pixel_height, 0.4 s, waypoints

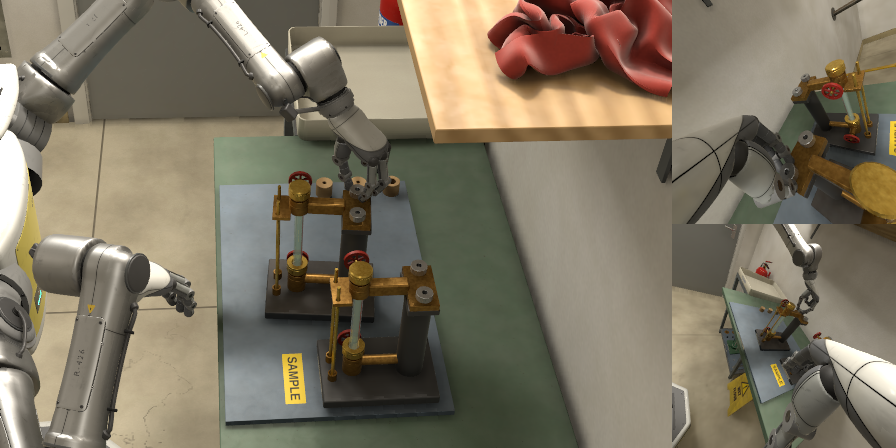R -221 1174 1030, 0 100 0, 70 0 71, 104, tips 9 -10 133, 25 112 135, 7 113 135, -11 113 131. L 101 1219 1396, 1 100 0, -84 1 54, 18, tips 15 -32 134, 27 -66 136, 6 -65 135, -11 -44 69. Base. Camera 1472, 3 68 73, 100 -5 0

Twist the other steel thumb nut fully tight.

R142321298t500500500i500500500 L357188253500530500484t503472490i497515495m499511495r500499495 B500500500
